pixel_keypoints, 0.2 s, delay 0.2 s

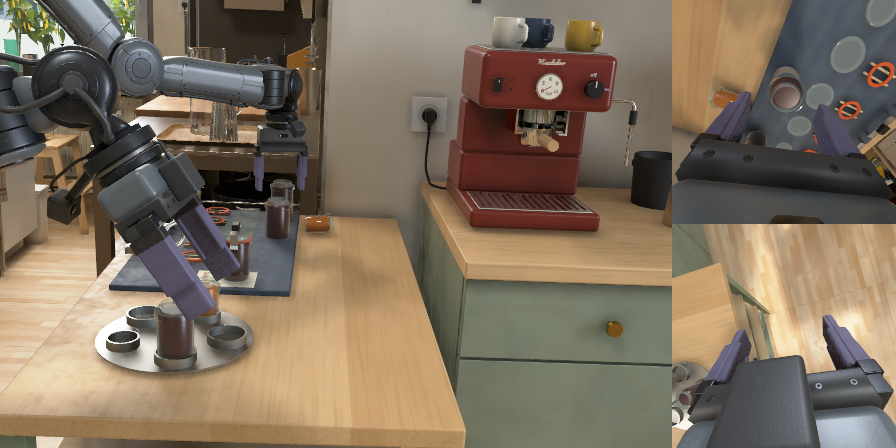R -118 54 709, 53 83 19, -8 27 -96, 94. L -119 -85 1616, -4 96 28, -96 3 -27, 80. Base. Camera 1302, 4 -96 -28

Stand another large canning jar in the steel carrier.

L444364502419448502465446502 B500500500
